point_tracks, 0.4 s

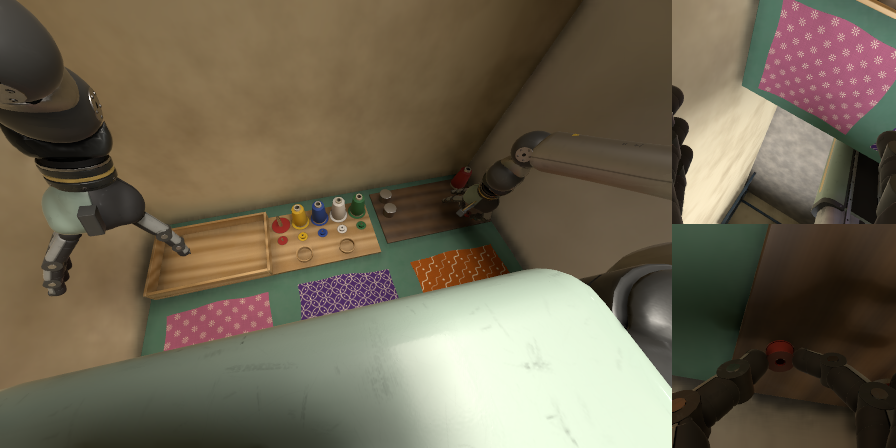R 450 -41 760, 17 33 93, -61 -71 37, 15, tips 0 -20 145, 23 81 144, 0 13 145, -23 85 143. L -336 58 360, -22 77 60, 82 -18 54, 126, tips 0 76 145, 23 -74 147, 0 -74 147, -23 -74 147. Base. Head -12 60. Camera 1489, 0 -50 -87
0: (483.2, 195.1, 0.648)
1: (471.8, 214.6, 0.753)
2: (463.3, 207.4, 0.766)
3: (0.000, -0.020, 0.145)
4: (0.023, 0.081, 0.144)
5: (0.000, 0.013, 0.145)
6: (-0.023, 0.085, 0.143)
10: (94.1, 196.6, 0.288)
11: (180.1, 248.0, 0.399)
12: (58.3, 272.9, 0.321)
13: (0.000, 0.076, 0.145)
14: (0.023, -0.074, 0.147)
15: (0.000, -0.074, 0.147)
16: (-0.023, -0.074, 0.147)
base: (0.000, 0.000, 0.000)
head: (-0.209, 1.046)

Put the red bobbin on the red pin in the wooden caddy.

0: (479.8, 196.9, 0.645)
1: (465.2, 213.1, 0.756)
2: (459.5, 209.9, 0.762)
3: (0.000, -0.012, 0.142)
5: (0.000, 0.005, 0.142)
6: (-0.023, 0.089, 0.140)
10: (94.0, 196.7, 0.288)
11: (180.2, 248.0, 0.399)
12: (58.3, 272.9, 0.321)
